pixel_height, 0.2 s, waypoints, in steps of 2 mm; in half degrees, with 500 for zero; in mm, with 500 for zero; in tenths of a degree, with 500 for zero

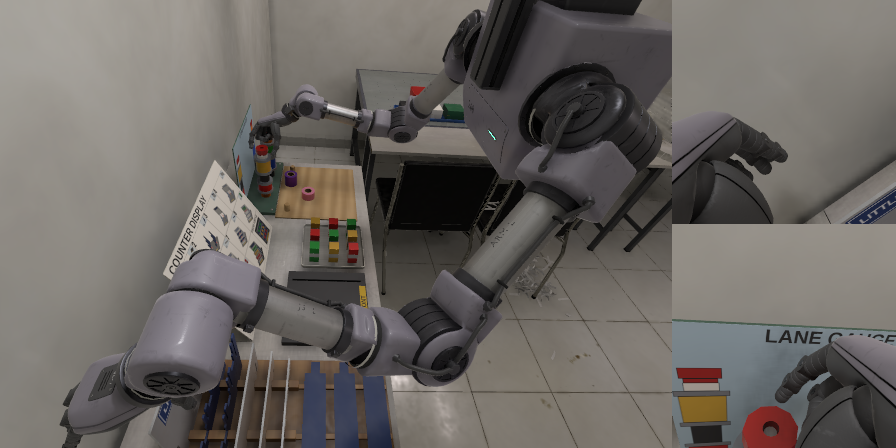R -207 603 1017, -22 89 -41, -92 -4 39, 44, tips 15 6 124, 24 87 126, 5 43 74, -11 40 66, -27 38 59. L -221 487 166, 0 100 2, 100 0 1, 96, tips 15 12 123, 26 -105 124, 5 -106 125, -16 -106 122, -40 -102 103. Base. Camera 1633, 5 68 74, 100 -7 0

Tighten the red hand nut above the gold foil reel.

R262147516509483500501t500500500i500500500m500500500r500500500l500500500 L141401573 B500500500
